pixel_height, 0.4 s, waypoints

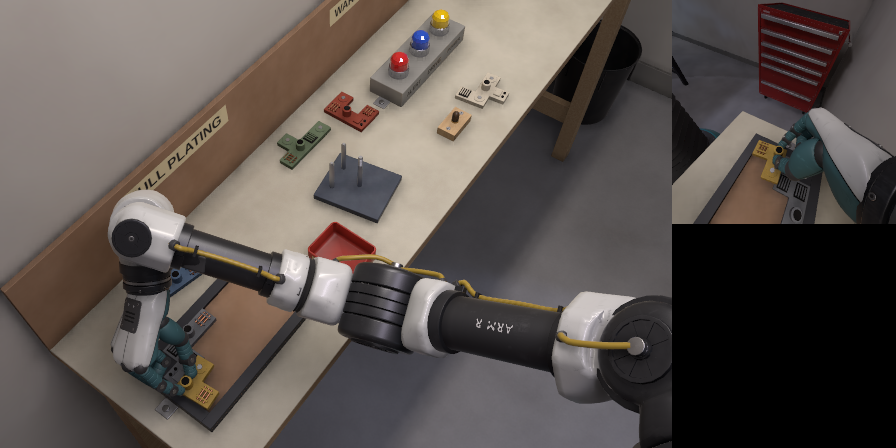R -208 899 368, 38 90 -22, -51 1 -86, 4, tips 16 32 124, 16 58 126, 7 45 63, -10 43 56, -22 42 51. Base. Camera 945, 0 82 57, 100 0 0

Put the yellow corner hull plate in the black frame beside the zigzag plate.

R181379044497511501496t501505499i501495499m500498504r500499503l501499502 B500500500
